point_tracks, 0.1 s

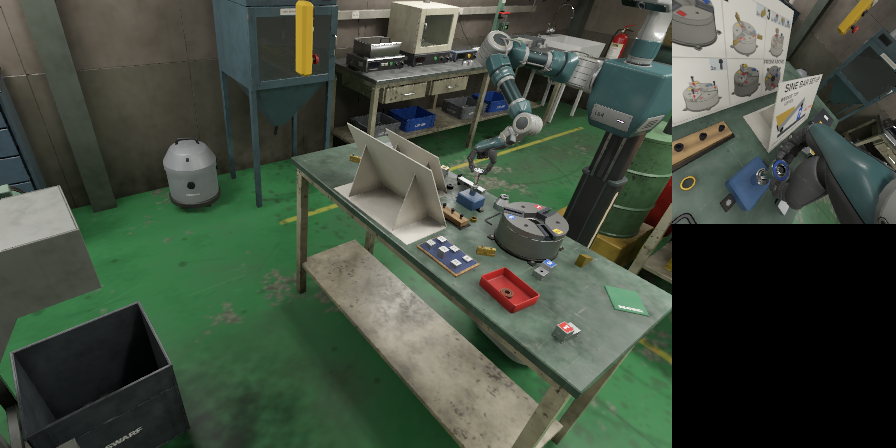R 523 -199 1458, -6 81 58, -82 -37 44, 27, tips 15 25 124, 24 66 126, 7 67 125, -10 43 56, -22 42 51. Base. Camera 1618, 6 -82 -58
0: (487.4, 137.6, 1.388)
1: (484.7, 170.4, 1.447)
2: (472.0, 166.4, 1.468)
3: (0.015, 0.025, 0.124)
4: (0.024, 0.066, 0.126)
5: (0.007, 0.067, 0.125)
6: (-0.010, 0.043, 0.056)
7: (-0.022, 0.042, 0.051)
base: (0.000, 0.000, 0.000)

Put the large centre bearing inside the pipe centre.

0: (487.1, 138.4, 1.391)
1: (482.4, 170.6, 1.453)
2: (473.8, 167.7, 1.468)
3: (0.017, 0.044, 0.119)
4: (0.022, 0.057, 0.124)
5: (0.006, 0.058, 0.122)
7: (-0.021, 0.041, 0.051)
